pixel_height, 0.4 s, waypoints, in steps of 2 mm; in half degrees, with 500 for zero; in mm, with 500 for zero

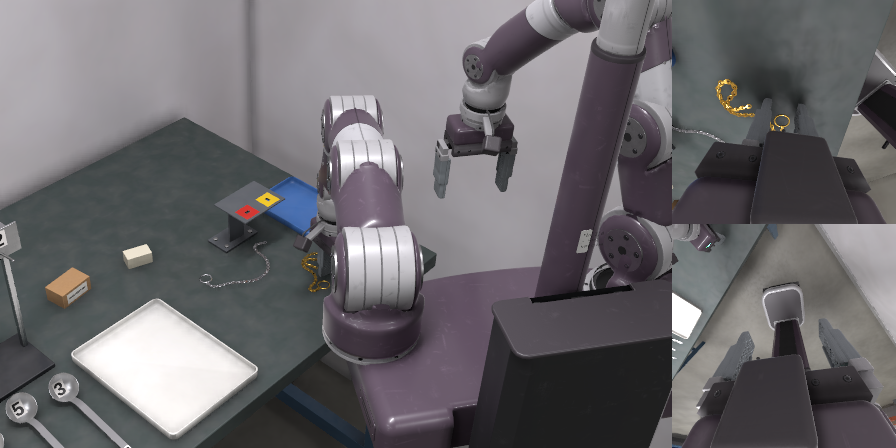R 252 870 1229, 0 100 0, 97 0 22, 94. L 40 1200 1375, 0 100 1, 60 1 -80, 35. Camera 2065, 2 61 79, 100 -4 0

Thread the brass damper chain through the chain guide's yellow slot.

R470184597 L332275431
